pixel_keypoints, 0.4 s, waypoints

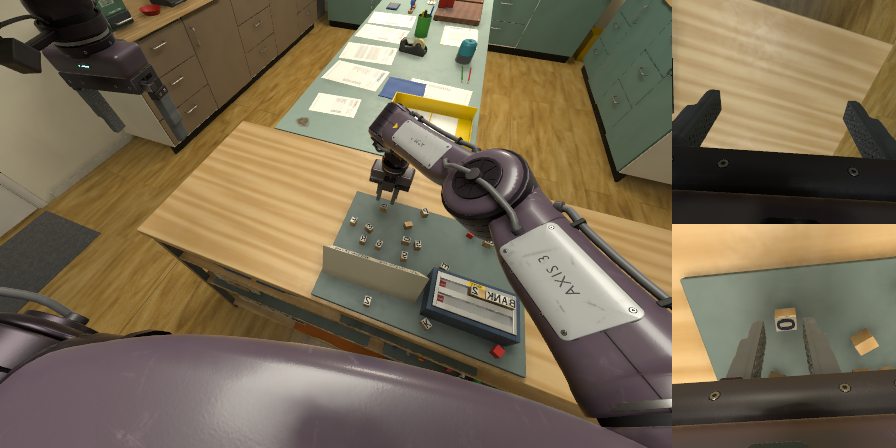R 152 -79 767, 0 55 83, 93 31 -20, 33. L -319 -163 427, 0 56 83, -98 -16 11, 110. Base. Camera 661, 0 -55 -83

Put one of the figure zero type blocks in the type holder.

R554427529539465526556471526 L254234499278348500347361500 B500500500
